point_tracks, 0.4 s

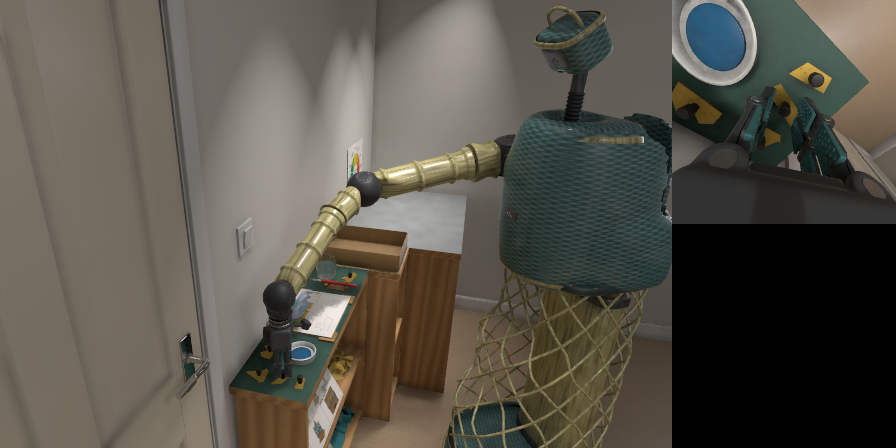R -152 407 1362, 0 92 39, 10 39 -92, 32. Camera 944, 1 -92 -38
0: (280.1, 330.5, 1.315)
1: (282.0, 359.4, 1.386)
2: (281.9, 371.6, 1.338)

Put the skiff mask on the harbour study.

0: (280.1, 335.2, 1.320)
1: (281.8, 363.8, 1.391)
2: (281.7, 376.0, 1.343)
